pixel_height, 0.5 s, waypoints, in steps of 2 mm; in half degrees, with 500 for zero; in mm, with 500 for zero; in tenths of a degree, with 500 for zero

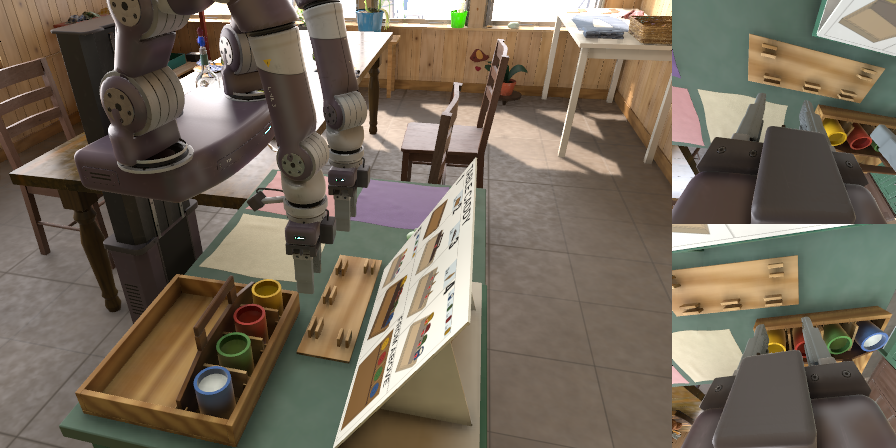R -57 532 705, -1 100 -1, -17 -1 -99, 50. L 10 528 893, 0 100 -2, -23 -2 -97, 50. Base. Camera 1538, -1 52 85, 100 2 0

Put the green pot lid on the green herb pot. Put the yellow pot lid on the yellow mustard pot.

R345248495500485499500 L385198496500492500497 B500500500
